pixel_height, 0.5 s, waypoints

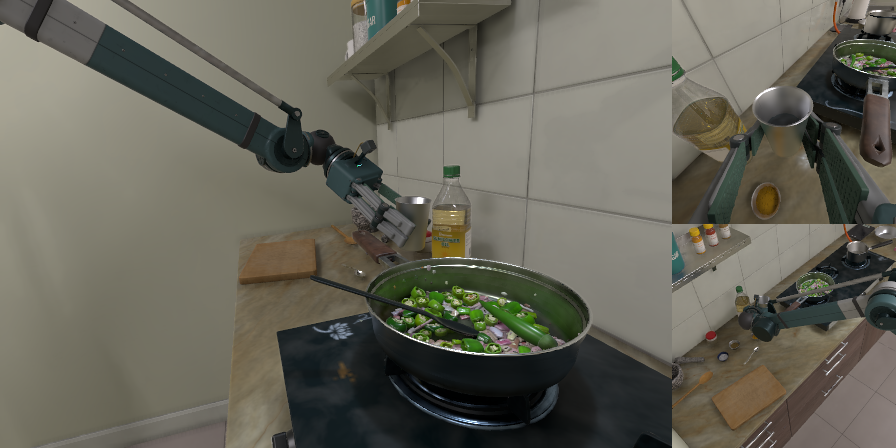R 143 177 667, 61 56 -56, -70 6 -71, 63. Camera 345, -2 24 97, 100 8 0

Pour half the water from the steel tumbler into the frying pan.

R403190253516494516492
